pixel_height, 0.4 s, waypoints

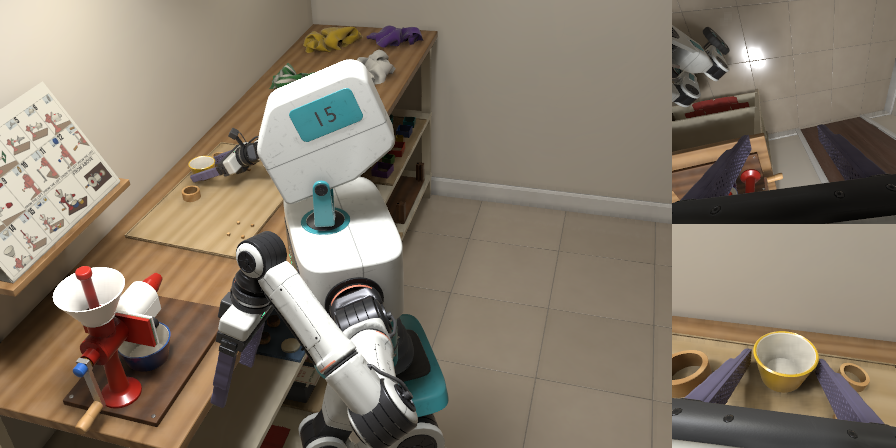R -511 1232 2150, -84 42 34, 37 0 93, 98. L -239 945 934, -30 95 -5, -31 -15 -94, 102. Base. Camera 1264, -4 56 82, 100 7 0

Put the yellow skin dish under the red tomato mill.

R203169031500500500471 L233377319 B500500500
